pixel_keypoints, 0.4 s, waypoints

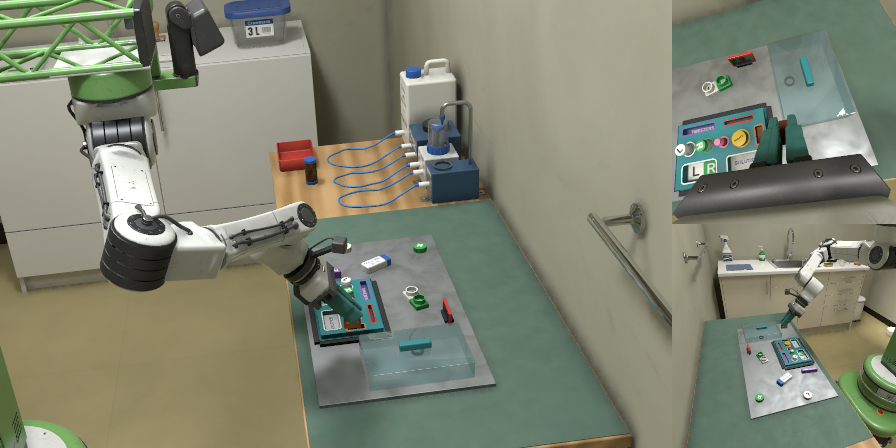R 32 164 1714, 68 63 39, 7 47 -88, 12. Base. Camera 1861, -7 -88 -47

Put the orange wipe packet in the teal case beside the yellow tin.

R477568535518617534520628538 B500500500
